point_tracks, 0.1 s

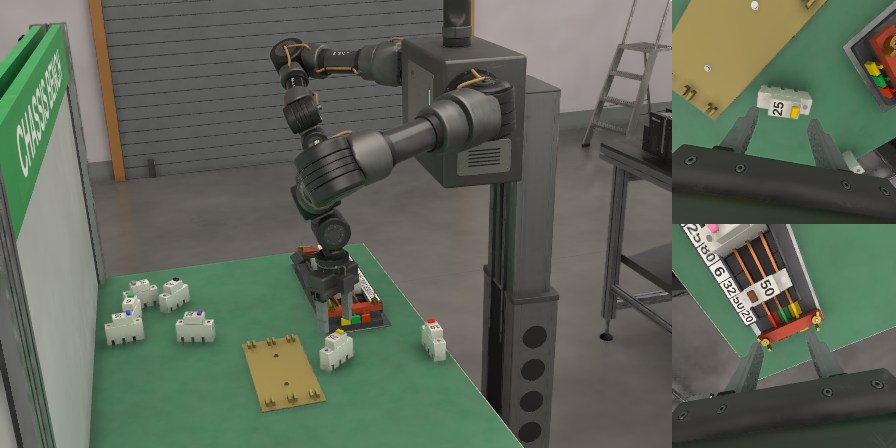R -45 -19 2156, 5 94 34, -100 5 0, 54. L -1 204 1698, 5 93 35, 67 -29 68, 62. Base. Camera 895, -4 -93 -35
0: (315.8, 173.1, 2.115)
1: (332.0, 215.2, 2.156)
2: (304.5, 216.6, 2.156)
10: (331.7, 267.3, 1.656)
11: (347.2, 312.0, 1.726)
12: (321.4, 326.4, 1.670)
base: (0.000, 0.000, 0.000)

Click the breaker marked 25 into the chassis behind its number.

0: (310.0, 166.6, 2.177)
1: (325.7, 208.0, 2.216)
2: (299.1, 208.3, 2.224)
10: (331.7, 268.7, 1.658)
11: (345.8, 312.9, 1.731)
12: (322.0, 328.0, 1.672)
